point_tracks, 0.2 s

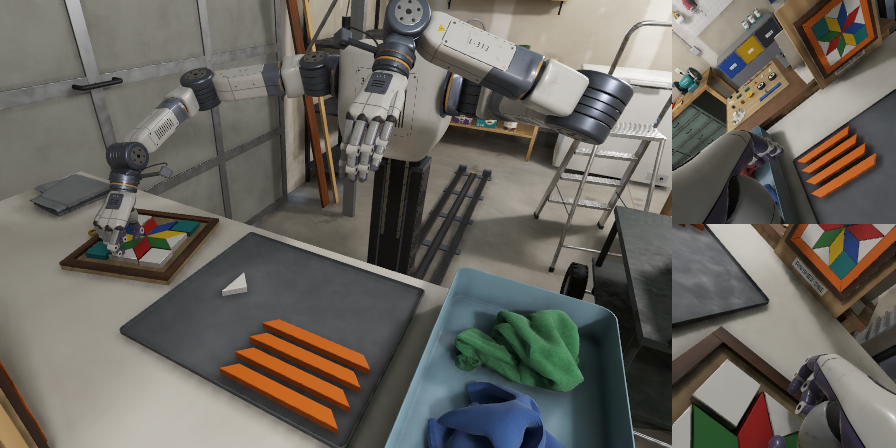R -500 59 970, -1 86 51, -12 51 -85, 29, tips 16 16 107, 16 78 108, 7 44 74, -10 40 66, -21 39 59. L 43 -107 660, -3 86 52, 45 -45 77, 96, tips 15 12 123, 21 -106 124, 4 -106 125, -13 -107 122, -28 -104 102. Base. Camera 608, 3 -86 -52
0: (115.7, 203.7, 0.909)
1: (134.5, 241.8, 0.991)
2: (123.2, 253.2, 0.949)
3: (0.016, 0.016, 0.107)
4: (0.016, 0.078, 0.108)
5: (0.007, 0.044, 0.074)
6: (-0.010, 0.040, 0.066)
7: (-0.021, 0.039, 0.059)
10: (366.3, 83.2, 0.598)
11: (374.4, 147.7, 0.705)
12: (346.1, 170.7, 0.616)
13: (0.015, 0.012, 0.123)
14: (0.021, -0.106, 0.124)
15: (0.004, -0.106, 0.125)
16: (-0.013, -0.107, 0.122)
17: (-0.028, -0.104, 0.102)
base: (0.000, 0.000, 0.000)

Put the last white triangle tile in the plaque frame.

0: (129.4, 204.5, 0.894)
1: (145.9, 242.9, 0.977)
2: (138.3, 254.8, 0.934)
3: (0.016, 0.017, 0.107)
6: (-0.010, 0.041, 0.066)
7: (-0.021, 0.039, 0.058)
10: (366.3, 83.2, 0.598)
11: (374.4, 147.7, 0.705)
12: (346.2, 170.7, 0.615)
